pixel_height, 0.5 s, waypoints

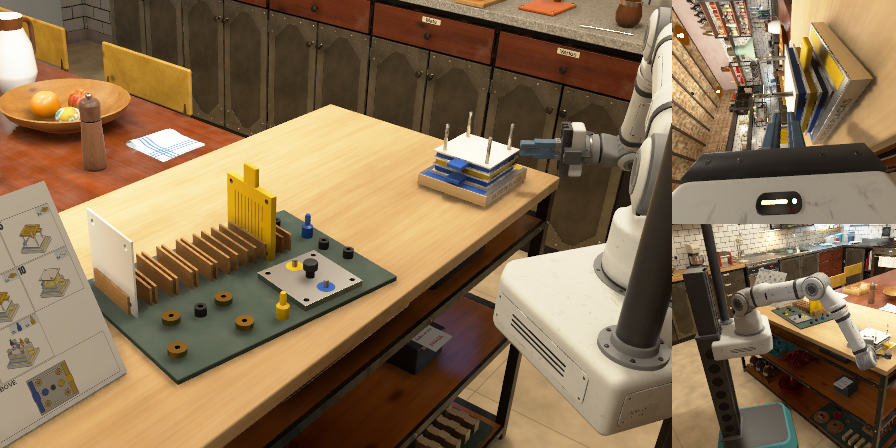R 452 675 1633, -99 8 13, 8 100 2, 9. Base. Camera 775, 3 48 88, 100 -5 0

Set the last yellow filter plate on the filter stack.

R484116182539505484519
